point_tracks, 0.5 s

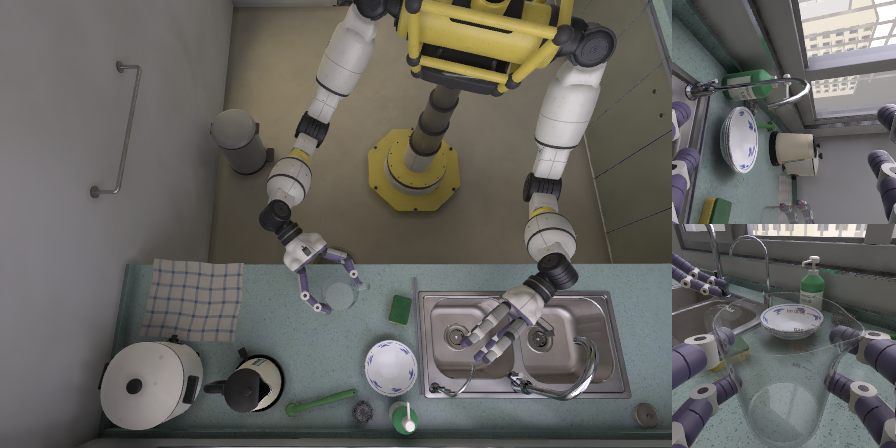R 11 233 1241, 63 77 0, -76 62 -18, 104, tips 30 -66 235, 29 63 234, -29 61 234, -29 -64 234. L 416 370 1112, -73 68 -3, -25 -31 -92, 202, tips 29 117 235, 29 -117 235, -29 -117 235, -29 117 235. Camera 1389, -1 -29 -96
0: (315.4, 265.3, 1.241)
1: (352.5, 281.1, 1.252)
2: (324.1, 305.7, 1.230)
3: (0.030, -0.066, 0.235)
4: (0.029, 0.063, 0.234)
5: (-0.029, 0.061, 0.234)
6: (-0.029, -0.064, 0.234)
10: (504.5, 319.8, 1.116)
11: (479.4, 347.6, 1.010)
12: (472.0, 347.6, 1.214)
13: (0.029, 0.117, 0.235)
14: (0.029, -0.117, 0.235)
15: (-0.029, -0.117, 0.235)
16: (-0.029, 0.117, 0.235)

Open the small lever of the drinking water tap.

0: (345.0, 269.4, 1.210)
1: (381.3, 285.7, 1.225)
2: (357.2, 308.8, 1.203)
3: (0.030, -0.044, 0.232)
4: (0.029, 0.025, 0.227)
5: (-0.029, 0.024, 0.227)
6: (-0.029, -0.028, 0.228)
10: (500.2, 339.9, 1.094)
11: (474.1, 372.5, 0.990)
12: (468.0, 365.5, 1.196)
14: (0.029, -0.117, 0.234)
15: (-0.029, -0.117, 0.234)
16: (-0.029, 0.117, 0.234)
